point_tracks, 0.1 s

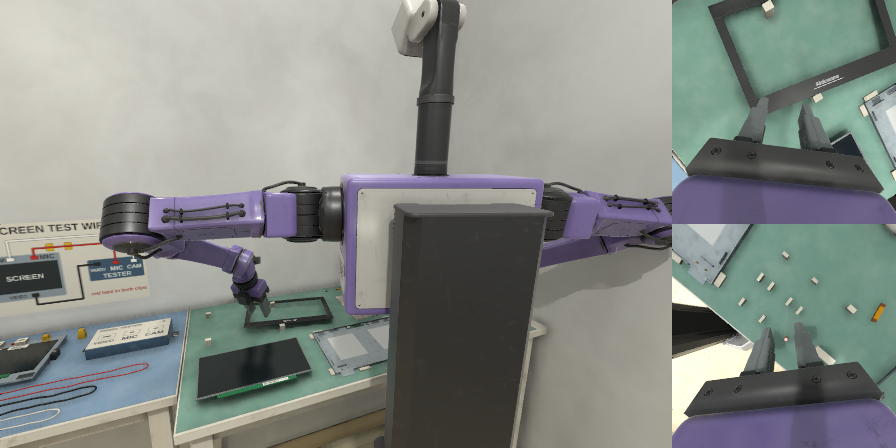R 401 298 943, -38 87 31, 32 -19 93, 30. L -241 270 958, 13 81 58, 95 7 -31, 44. Base. Camera 538, 1 -98 -21
0: (485.9, 288.4, 0.906)
1: (465.8, 323.7, 0.920)
2: (464.5, 315.8, 0.966)
10: (246.7, 282.6, 0.889)
11: (267.1, 310.8, 0.948)
12: (249.3, 307.5, 0.968)
base: (0.000, 0.000, 0.000)

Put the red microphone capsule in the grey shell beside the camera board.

0: (486.8, 289.7, 0.906)
1: (466.8, 325.1, 0.919)
2: (465.3, 317.1, 0.966)
10: (246.7, 282.7, 0.889)
11: (267.1, 310.8, 0.948)
12: (249.3, 307.6, 0.968)
